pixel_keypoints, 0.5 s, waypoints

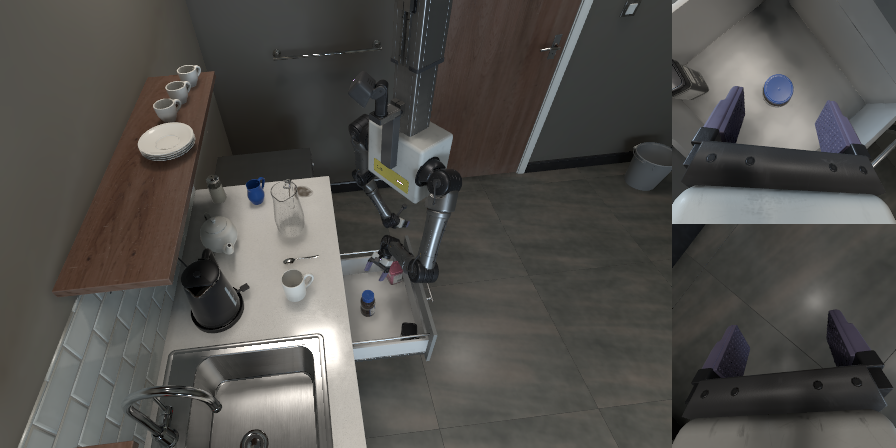R 390 -22 2380, 48 -1 88, 80 42 -43, 89. L 192 246 1955, -42 87 25, -73 -49 48, 82. Base. Camera 2120, -5 -67 -74

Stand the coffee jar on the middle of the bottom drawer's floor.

R556493500 L548540497530562497545579497 B500500500
